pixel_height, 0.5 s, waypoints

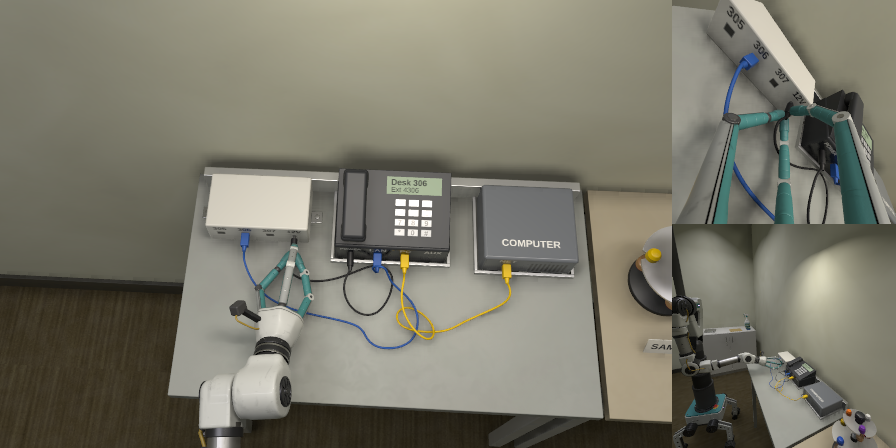R -95 1215 461, 10 37 92, 94 -35 3, 4, tips 0 -4 199, 14 9 200, -4 3 199. Base. Camera 1248, -1 92 40, 100 1 0

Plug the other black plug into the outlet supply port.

R292248034500500500496t500510496i485490494m514492494 B500500500
